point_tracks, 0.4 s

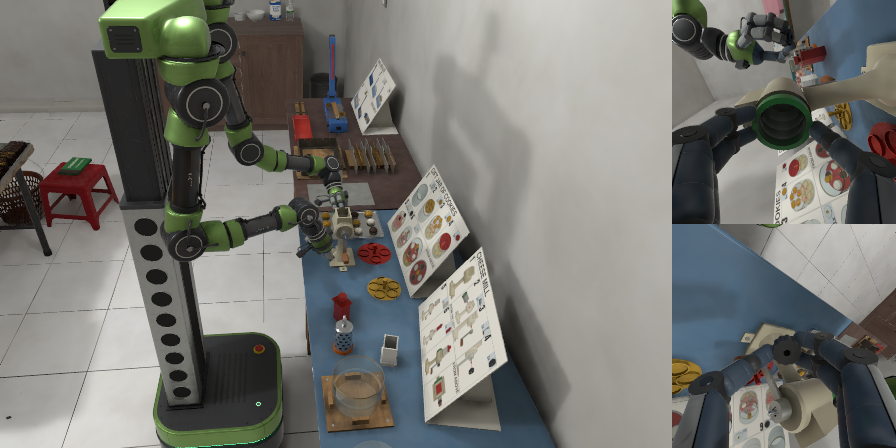R -51 85 1699, -2 31 95, -68 -70 22, 17, tips 0 -17 143, 12 18 146, -12 16 146. L 19 -31 1826, 12 58 -81, 29 76 58, 50, tips 0 33 145, 12 -34 146, -12 -33 146. Base. Camera 1961, 3 -81 -58
0: (318.9, 238.5, 1.585)
1: (323.1, 253.0, 1.696)
2: (315.5, 245.0, 1.703)
3: (0.000, -0.017, 0.143)
4: (0.012, 0.018, 0.146)
5: (-0.012, 0.016, 0.146)
10: (336.0, 196.0, 1.923)
11: (343.1, 221.8, 1.846)
12: (337.4, 206.6, 1.805)
13: (0.000, 0.033, 0.145)
14: (0.012, -0.034, 0.146)
15: (-0.012, -0.033, 0.146)
base: (0.000, 0.000, 0.000)

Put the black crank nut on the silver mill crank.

0: (329.2, 249.2, 1.551)
1: (332.1, 248.6, 1.671)
2: (327.0, 244.3, 1.671)
3: (0.000, 0.002, 0.135)
4: (0.012, -0.001, 0.138)
5: (-0.012, 0.001, 0.139)
10: (336.0, 196.1, 1.922)
11: (342.6, 220.4, 1.841)
12: (338.1, 208.5, 1.809)
13: (0.000, 0.000, 0.133)
14: (0.012, -0.003, 0.136)
15: (-0.012, -0.005, 0.138)
